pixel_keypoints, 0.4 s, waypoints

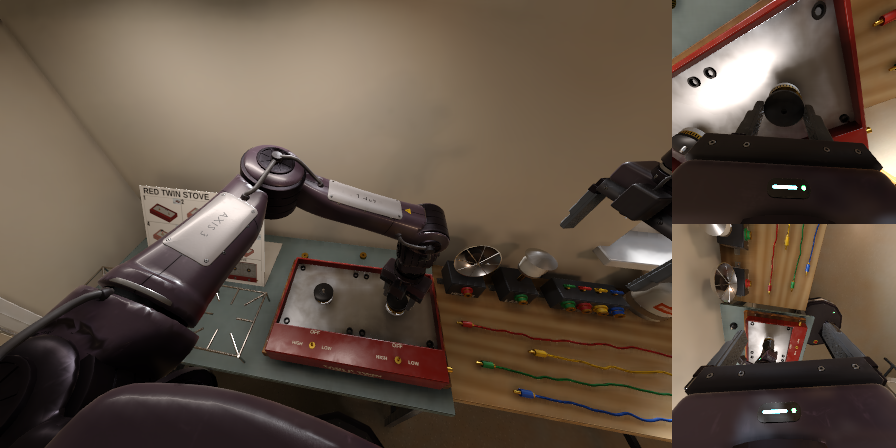R 410 39 352, 0 71 70, 8 70 -71, 110. L 170 204 629, 0 71 71, 78 44 -45, 57. Base. Camera 693, 0 -71 -70

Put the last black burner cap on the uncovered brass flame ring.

R846439500 L569577513570623516549602507 B500500500
